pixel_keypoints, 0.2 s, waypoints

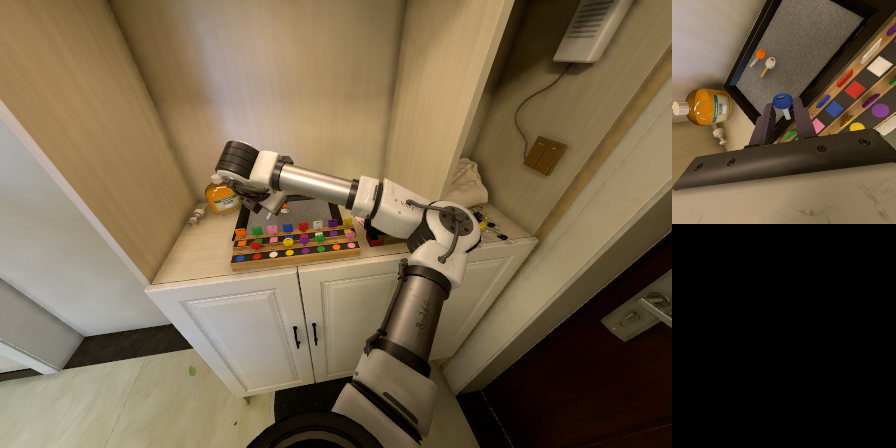R -175 -47 609, -3 25 97, 84 53 -11, 25. Base. Head -12 38. Camera 460, 0 -79 -61

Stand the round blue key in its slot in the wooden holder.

R407464448421479460428484467 B500500500 E500500
